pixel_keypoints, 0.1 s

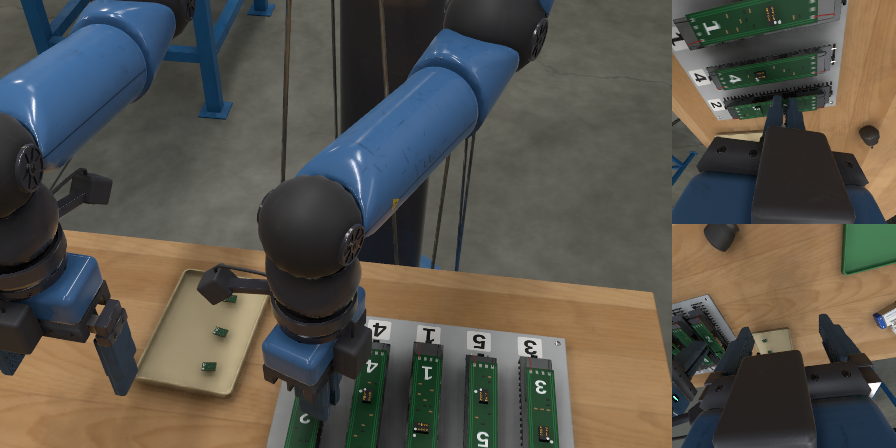R -232 121 637, 1 72 70, -98 -14 15, 94. L -15 162 692, 1 72 69, -48 61 -63, 9. Camera 1519, -1 -72 -70

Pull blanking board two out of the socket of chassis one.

R191568500 L476638506476770509485744502
